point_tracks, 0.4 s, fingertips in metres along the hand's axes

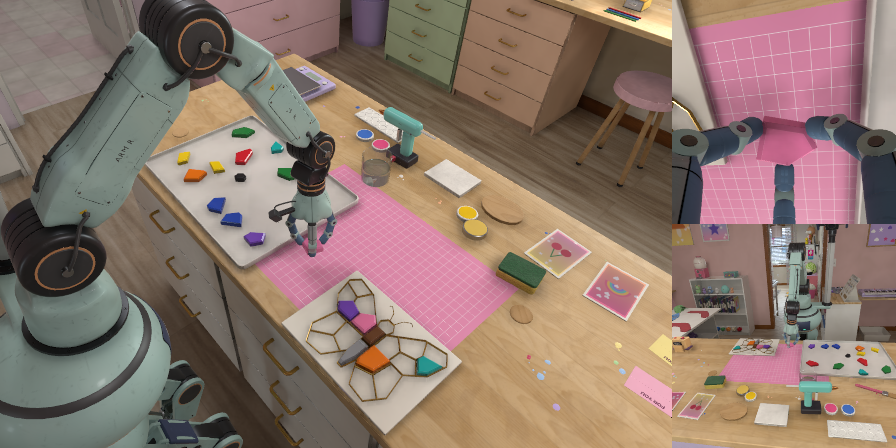R -56 45 1114, -2 79 61, -7 -61 79, 41, tips 0 -28 147, 25 14 147, -25 15 146. Base. Camera 891, 2 -70 -71
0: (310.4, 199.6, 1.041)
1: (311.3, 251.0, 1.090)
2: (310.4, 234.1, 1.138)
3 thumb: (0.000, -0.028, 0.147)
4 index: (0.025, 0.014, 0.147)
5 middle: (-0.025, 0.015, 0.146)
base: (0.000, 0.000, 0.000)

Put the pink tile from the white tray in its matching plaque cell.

0: (350.4, 234.8, 0.977)
1: (338.4, 284.3, 1.031)
2: (347.6, 272.2, 1.065)
3 thumb: (0.000, -0.019, 0.144)
4 index: (0.014, 0.008, 0.142)
5 middle: (-0.014, 0.010, 0.142)
